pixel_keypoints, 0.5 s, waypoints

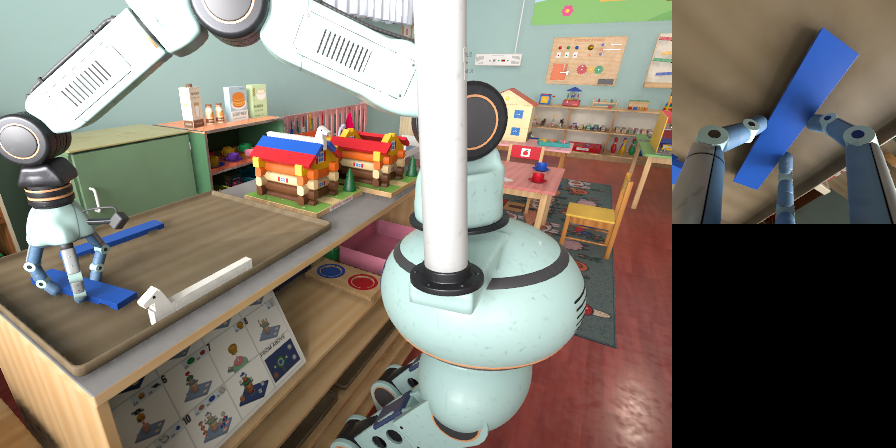R -443 104 649, -1 92 39, -37 36 -86, 52, tips 0 -30 148, 30 19 147, -30 20 147. Base. Camera 1197, 1 -92 -40

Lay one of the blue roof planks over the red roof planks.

R223484495257570485226594507t500519492i491486495m508486495 B500500500
